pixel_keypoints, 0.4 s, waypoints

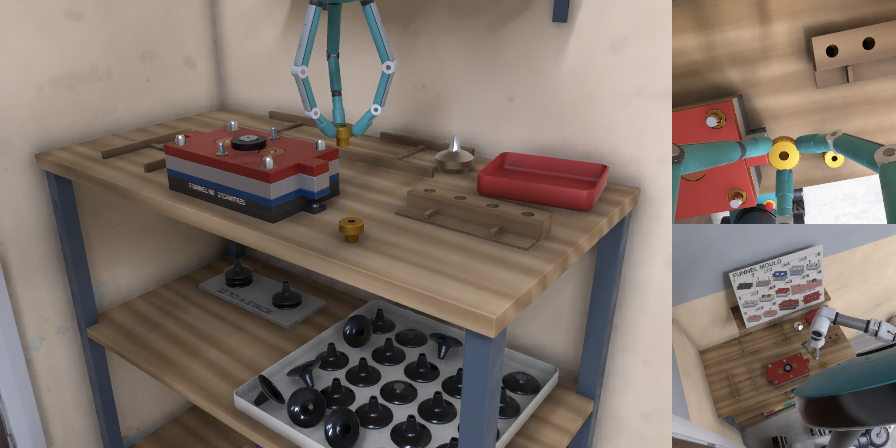R 7 -117 773, 2 92 40, 15 39 -91, 22, tips 0 -18 198, 15 9 198, -14 9 198. Base. Camera 311, -2 -92 -39

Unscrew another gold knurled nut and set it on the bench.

R516284511520428501515438519t500517495i475486489m522486490 B500500500
